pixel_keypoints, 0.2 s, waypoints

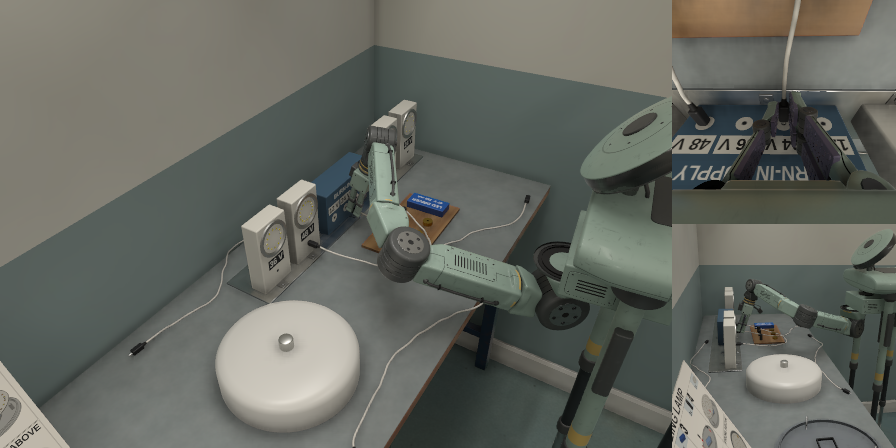R 59 -50 1584, -21 67 71, -56 52 -65, 13. Base. Camera 976, -4 -80 -60

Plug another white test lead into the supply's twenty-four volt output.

R528426502519469500515474505 B500500500
